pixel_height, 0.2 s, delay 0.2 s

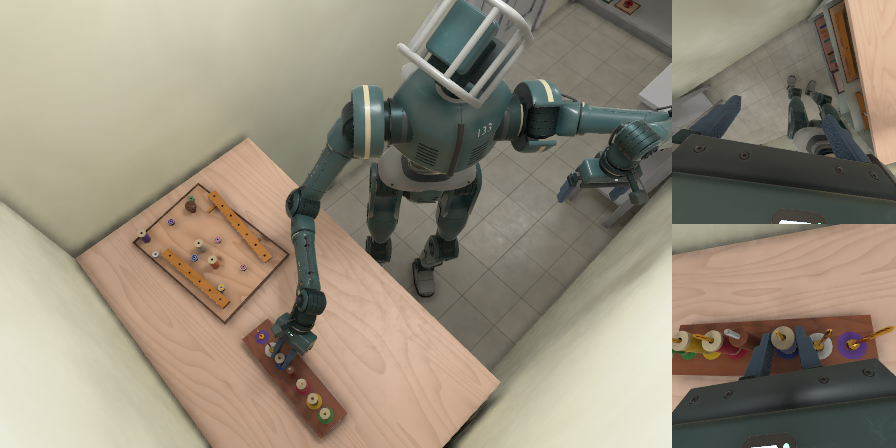R -167 1349 269, -44 72 -54, -78 0 63, 30. L 564 966 557, 0 100 0, -100 0 -3, 110. Base. Camera 1421, -1 89 45, 100 1 0

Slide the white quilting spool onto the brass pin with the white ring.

R279357078500500500506
